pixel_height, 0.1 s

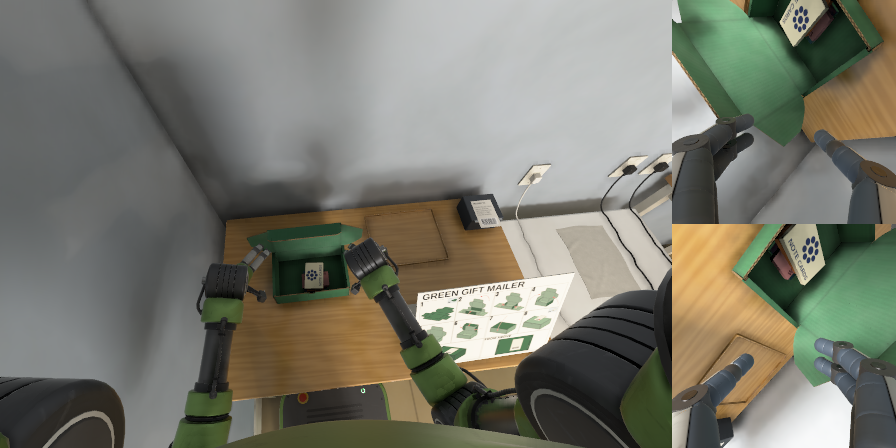R 76 836 373, -20 81 55, -77 -48 42, 66, tips 0 -42 145, 12 41 147, -12 41 147. L -223 792 348, 17 66 73, -59 66 -47, 66, tips 0 42 145, 12 -41 147, -12 -41 147. Base. Camera 1023, 0 86 51, 100 0 0

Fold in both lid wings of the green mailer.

R362256186507479494500t500500500i500500500m500500500 L251261216509516515501t500501501i500500500m500500500
